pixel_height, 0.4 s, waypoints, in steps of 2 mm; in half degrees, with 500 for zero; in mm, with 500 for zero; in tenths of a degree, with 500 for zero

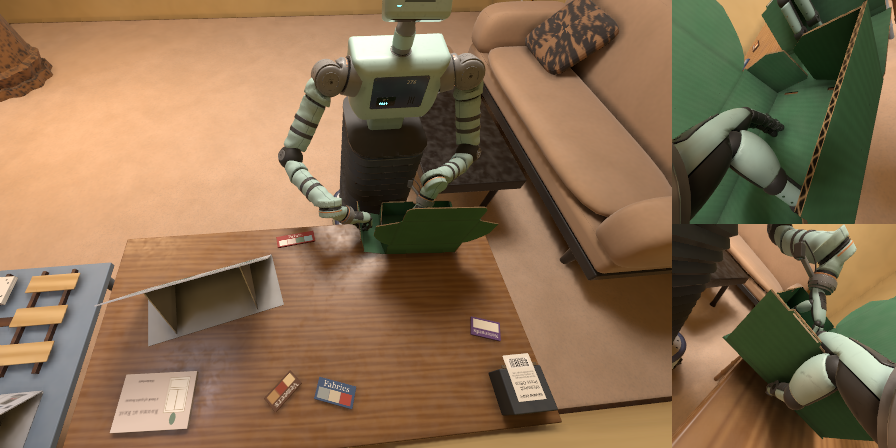R 120 970 612, 18 98 1, 98 -18 8, 0, tips 13 26 103, 17 35 102, 4 36 101. L 293 991 623, -1 100 -2, 50 2 86, 81, tips 12 7 102, 18 -89 104, 3 -91 104. Base. Camera 1769, 1 84 54, 100 -2 0

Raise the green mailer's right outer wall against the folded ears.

R364227399499500513500t504535481i498483488m500495497 L407228386501500500500t502499501m501503501 B500500500
